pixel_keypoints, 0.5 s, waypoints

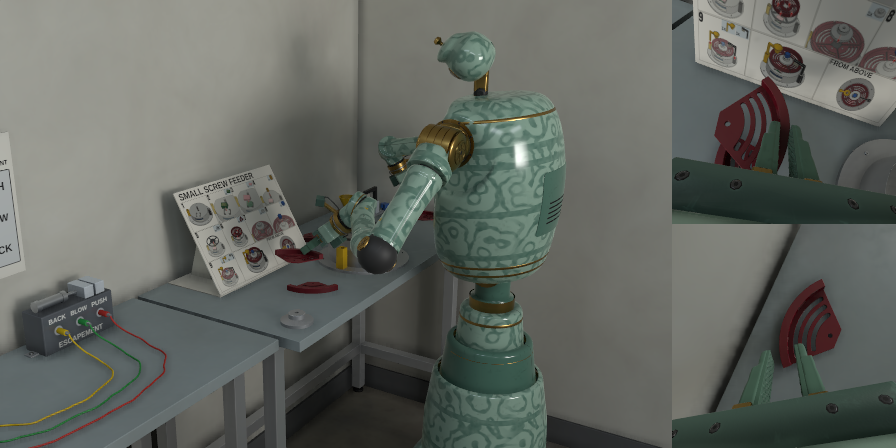R 281 -91 2787, 45 85 29, 6 29 -96, 26. L -80 68 2131, -70 52 49, 41 -26 87, 12. Base. Camera 784, 0 -96 -29

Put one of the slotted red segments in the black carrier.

R562418500 L542456552516485554513488560 B500500500
